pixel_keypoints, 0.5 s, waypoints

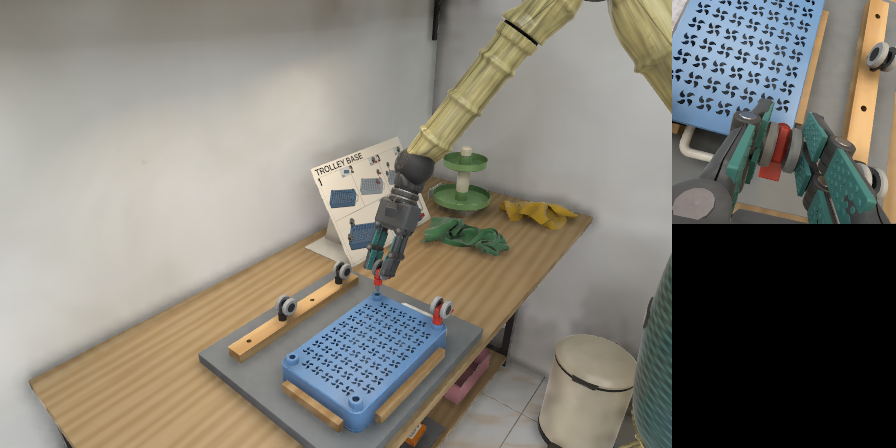R 100 92 1020, -31 95 6, -75 -28 60, 31. Camera 691, -2 -90 -44

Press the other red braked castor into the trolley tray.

R557486488546565508539560490
